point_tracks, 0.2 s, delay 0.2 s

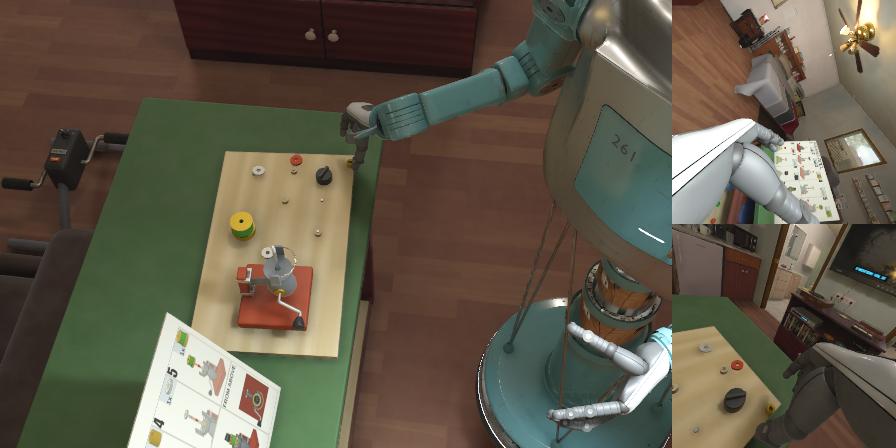R 26 -150 1623, -25 60 76, -26 -80 54, 48, tips 15 3 124, 15 89 126, 6 43 74. L 312 201 1124, -97 -23 1, 22 -96 17, 96, tips 15 12 123, 21 -106 124, 4 -106 125. Camera 2159, -6 -54 -84
0: (365.8, 102.6, 1.532)
1: (353.2, 159.4, 1.605)
2: (344.0, 133.1, 1.642)
3: (0.015, 0.003, 0.124)
4: (0.015, 0.089, 0.126)
5: (0.006, 0.043, 0.074)
10: (653.6, 392.0, 1.122)
11: (574.0, 329.6, 1.134)
12: (558.8, 414.7, 1.114)
13: (0.015, 0.012, 0.123)
14: (0.021, -0.106, 0.124)
15: (0.004, -0.106, 0.125)

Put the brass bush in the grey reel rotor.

0: (365.6, 101.7, 1.541)
1: (353.7, 158.1, 1.615)
2: (344.3, 131.9, 1.651)
4: (0.015, 0.090, 0.126)
5: (0.006, 0.044, 0.074)
10: (653.4, 391.9, 1.122)
11: (573.8, 329.6, 1.134)
12: (558.7, 414.8, 1.114)
